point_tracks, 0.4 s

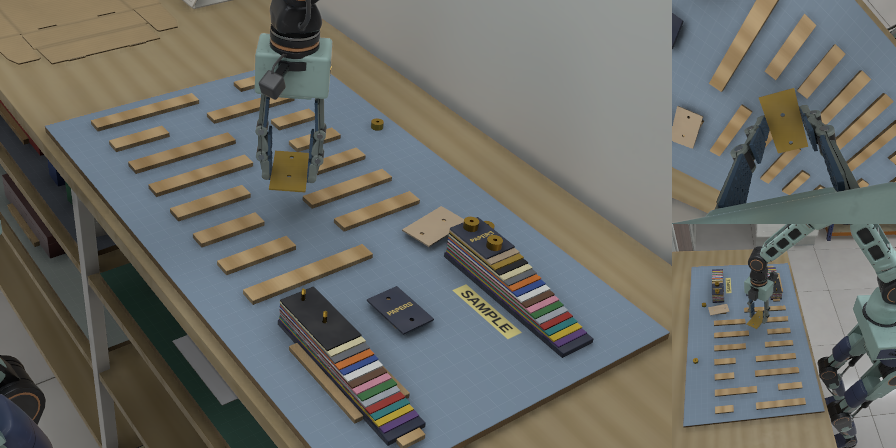R -64 -83 1420, -6 80 60, -100 -8 0, 49. Base. Camera 894, 5 -80 -60
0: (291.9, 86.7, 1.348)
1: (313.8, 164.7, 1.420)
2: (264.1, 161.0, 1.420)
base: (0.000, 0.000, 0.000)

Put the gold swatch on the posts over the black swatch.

0: (307.0, 132.7, 1.259)
1: (327.7, 209.2, 1.338)
2: (278.5, 214.1, 1.323)
